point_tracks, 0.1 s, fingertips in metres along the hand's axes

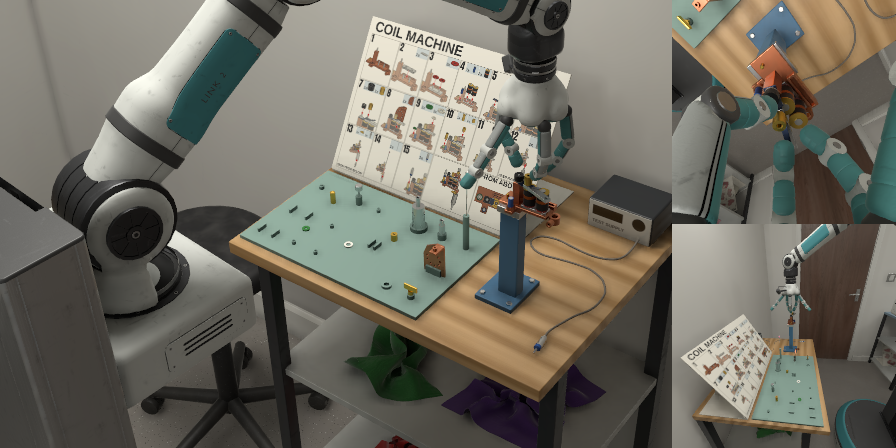R 287 -90 1618, 7 81 58, 74 35 -57, 28, tips 0 -22 147, 113 -37 129, 13 17 146, -13 18 146, -109 -35 132. Base. Camera 1162, -6 -80 -59
0: (532.6, 91.0, 1.548)
1: (515.8, 157.3, 1.632)
2: (543.0, 167.6, 1.604)
3 thumb: (0.000, -0.022, 0.147)
4 index: (0.113, -0.037, 0.129)
5 middle: (0.013, 0.017, 0.146)
6 ring: (-0.013, 0.018, 0.146)
7 little: (-0.109, -0.035, 0.132)
base: (0.000, 0.000, 0.000)

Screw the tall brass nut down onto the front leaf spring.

0: (529.1, 90.3, 1.550)
1: (509.8, 159.7, 1.627)
2: (542.4, 162.8, 1.615)
4 index: (0.112, -0.036, 0.129)
7 little: (-0.114, -0.037, 0.128)
